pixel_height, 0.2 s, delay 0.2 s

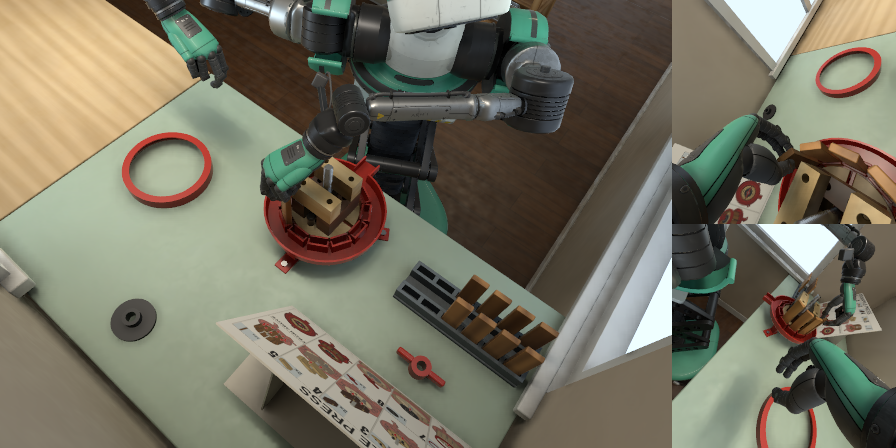R -222 703 749, 0 100 0, 77 0 -64, 21, tips 15 28 124, 23 64 125, 6 65 126, -10 40 66, -22 39 60. L -52 718 477, 0 100 -3, 96 1 28, 7, tips 15 -35 124, 24 -58 125, 7 -57 126, -10 -43 56, -22 -41 51. Base. Camera 895, 5 87 49, 100 -6 0

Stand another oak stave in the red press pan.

R209074192500500500501t500500500i500500500r500500500l500500500 L284190176500500500507t500503500i500496500m500497500r500501500l500500501 B500500500
